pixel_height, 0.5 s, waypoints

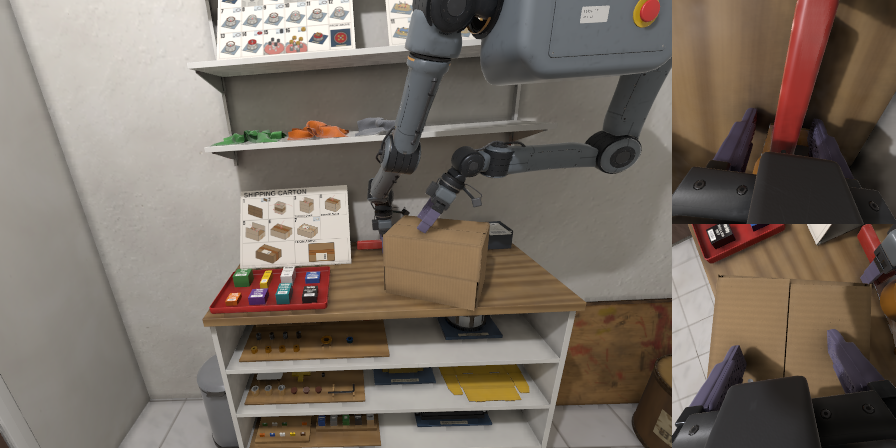R 239 334 900, -52 84 13, 25 0 97, 93. L 159 528 1164, 2 100 0, 3 0 100, 59. Base. Camera 545, -2 34 94, 100 7 0

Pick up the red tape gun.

R423223204500501499501 L384246017500500500441 B500500500
